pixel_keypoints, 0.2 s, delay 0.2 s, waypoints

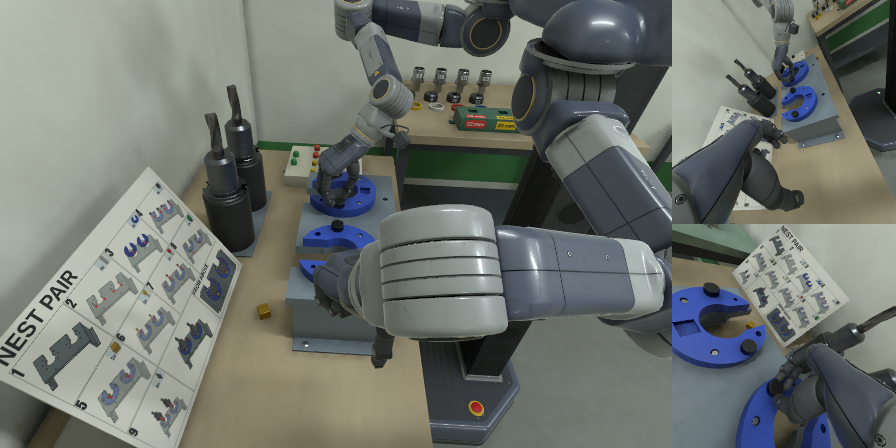R 4 -59 831, -3 77 64, -92 22 -31, 13, tips 12 31 123, 23 63 125, 6 55 122, -10 43 56, -22 42 51. L 33 115 433, -3 77 64, 30 62 -73, 73, tips 14 -3 124, 24 -90 125, 6 -91 125, -10 -40 66, -21 -39 60. Base. Camera 656, 3 -77 -64

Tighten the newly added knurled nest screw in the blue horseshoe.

R504389494506460492497462498t517536482i498478491m499494497r500500500l501499501 L537537499543702498515603499t500500500i500499500m500500500r500500500l500500500 B500500500
